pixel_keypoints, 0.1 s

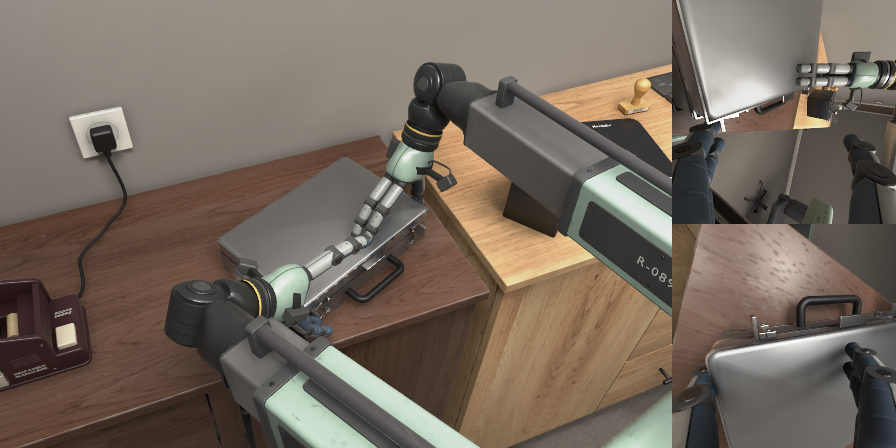R 91 -3 1041, -25 83 50, -66 24 -72, 126, tips 0 -76 145, 12 74 147, -12 74 147. L 4 87 879, 65 -5 76, 39 -83 -39, 126, tips 0 75 145, 12 -76 146, -12 -74 147. Camera 797, 1 -70 -72

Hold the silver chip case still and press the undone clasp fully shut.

R575405500577483500525515501t500501500i500500500m500500500 L443597494526516494485640495i500503501
